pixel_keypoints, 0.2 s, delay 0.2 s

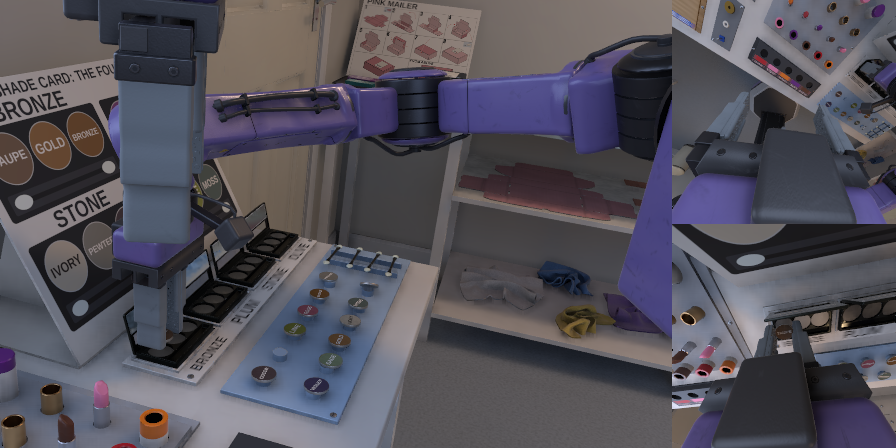R -184 108 687, -10 92 37, 28 -33 90, 25. L -87 -24 345, -10 92 37, -13 -38 92, 94. Base. Camera 409, 10 -92 -37

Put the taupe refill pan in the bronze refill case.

R325506506315677509334649503 L336102501 B500500500
